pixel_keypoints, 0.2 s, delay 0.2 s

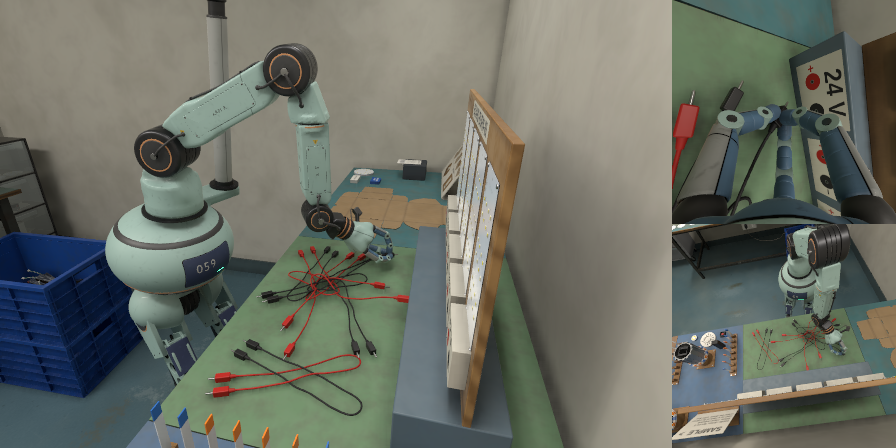R 149 80 1087, 79 42 45, 52 -7 -85, 3, tips 0 -13 146, 2 2 142, -11 7 146. Base. Camera 556, -1 -92 -40

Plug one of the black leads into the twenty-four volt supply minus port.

R523510517555538498560539484t500523486i483490486m527478476
